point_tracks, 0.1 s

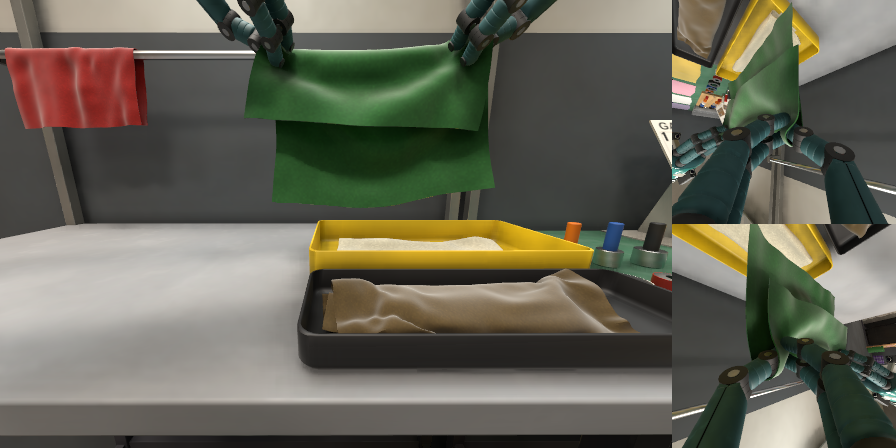R 145 -191 252, -62 44 65, -66 15 -74, 0, tips 0 -4 147, 12 4 147, -12 4 148. L -66 -193 255, 62 44 64, -65 -17 74, 0, tips 0 7 146, 12 -1 147, -12 -2 147. Base. Head 0 13. Camera 135, 0 -98 -22
0: (634.3, -110.0, 0.175)
1: (473.8, 46.0, 0.260)
2: (469.4, 38.4, 0.245)
3: (0.000, -0.004, 0.147)
4: (0.012, 0.004, 0.147)
5: (-0.012, 0.004, 0.148)
10: (146.5, -107.4, 0.177)
11: (269.5, 46.4, 0.262)
12: (278.1, 39.1, 0.247)
13: (0.000, 0.007, 0.146)
14: (0.012, -0.001, 0.147)
15: (-0.012, -0.002, 0.147)
base: (0.000, 0.000, 0.000)
head: (0.001, 0.219)

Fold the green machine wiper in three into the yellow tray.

0: (679.4, -106.1, 0.172)
1: (503.9, 51.6, 0.257)
2: (501.2, 44.4, 0.242)
3: (0.000, 0.018, 0.134)
4: (0.012, -0.012, 0.139)
5: (-0.012, -0.014, 0.138)
10: (184.8, -103.1, 0.175)
11: (296.3, 51.5, 0.259)
12: (306.5, 44.3, 0.244)
13: (0.000, -0.014, 0.135)
14: (0.012, 0.015, 0.139)
15: (-0.012, 0.014, 0.139)
head: (0.001, 0.221)
